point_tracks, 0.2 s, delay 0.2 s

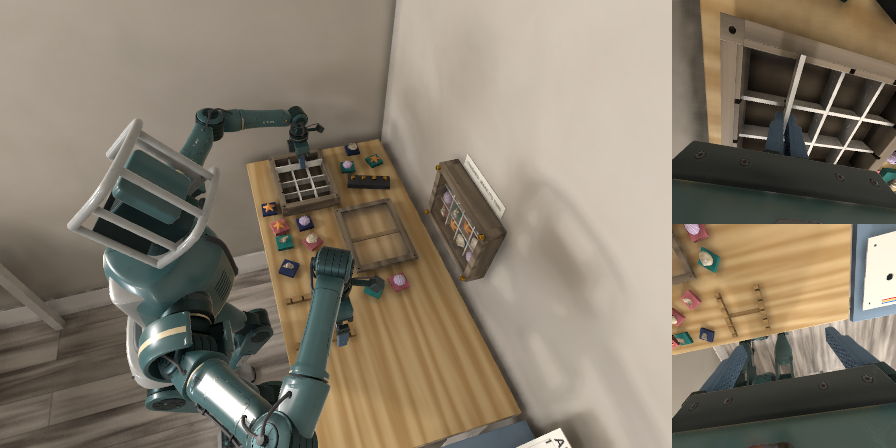R -3 203 935, 0 62 78, 28 75 -60, 110. L -129 -227 1623, 3 68 73, 27 70 -66, 4. Base. Camera 1180, 0 -62 -78
0: (333.4, 288.2, 0.841)
1: (325.6, 290.5, 0.974)
2: (342.0, 342.8, 0.896)
10: (298.5, 137.5, 1.535)
11: (302.0, 165.5, 1.615)
12: (300.6, 161.6, 1.631)
base: (0.000, 0.000, 0.000)

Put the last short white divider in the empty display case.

0: (333.4, 288.1, 0.841)
1: (325.6, 290.4, 0.974)
2: (342.0, 342.7, 0.897)
10: (298.9, 140.5, 1.534)
11: (301.8, 166.6, 1.622)
12: (300.6, 163.1, 1.634)
